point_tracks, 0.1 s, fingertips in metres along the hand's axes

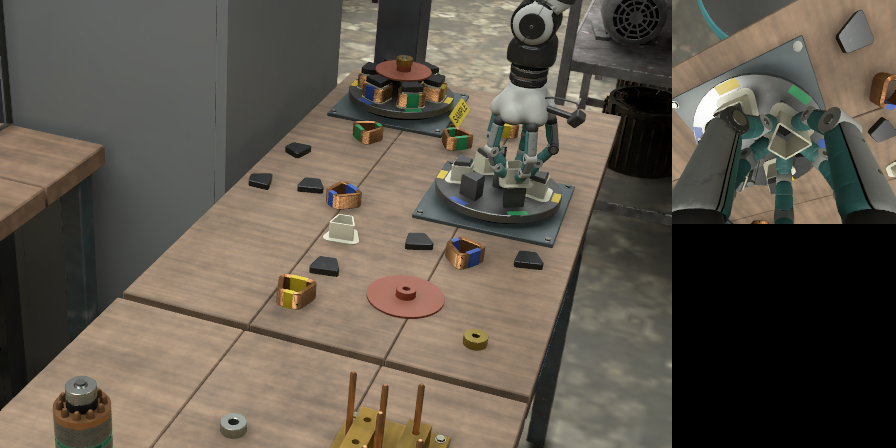R 298 -95 1792, -6 88 47, -99 -11 8, 31, tips 0 -25 147, 25 -8 147, 14 20 147, -13 18 146, -21 -7 146. Base. Camera 1707, 6 -88 -47
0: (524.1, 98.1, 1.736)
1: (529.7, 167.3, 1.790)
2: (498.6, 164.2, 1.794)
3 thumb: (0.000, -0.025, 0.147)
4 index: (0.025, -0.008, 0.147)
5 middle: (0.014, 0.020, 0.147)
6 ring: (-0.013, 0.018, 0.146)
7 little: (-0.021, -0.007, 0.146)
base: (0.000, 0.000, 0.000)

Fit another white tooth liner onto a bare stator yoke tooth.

0: (523.6, 104.0, 1.741)
1: (524.8, 172.5, 1.795)
2: (502.6, 170.2, 1.798)
3 thumb: (0.000, -0.018, 0.144)
4 index: (0.014, -0.004, 0.142)
5 middle: (0.009, 0.010, 0.142)
6 ring: (-0.008, 0.011, 0.142)
7 little: (-0.012, -0.004, 0.143)
